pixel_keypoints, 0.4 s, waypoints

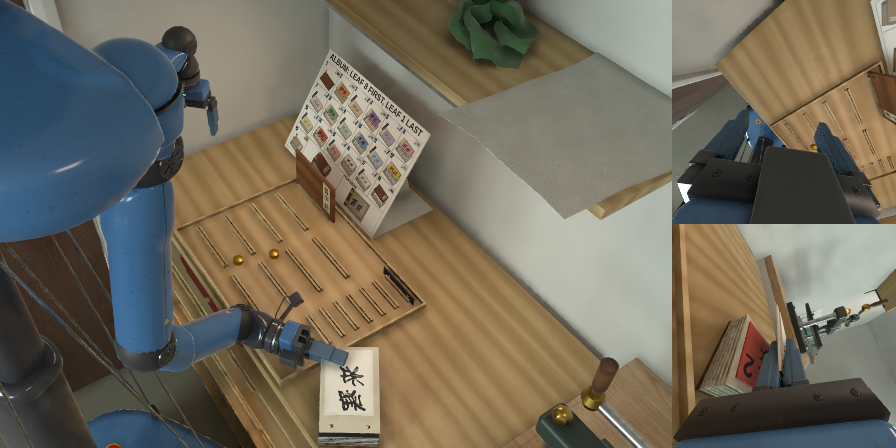R 9 269 1483, 93 30 -20, 0 -56 -83, 9. L -340 -234 1775, -1 70 72, 98 15 -14, 94. Base. Camera 2136, 1 -70 -72

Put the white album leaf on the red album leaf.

R449673503504706501504699505 B500500500
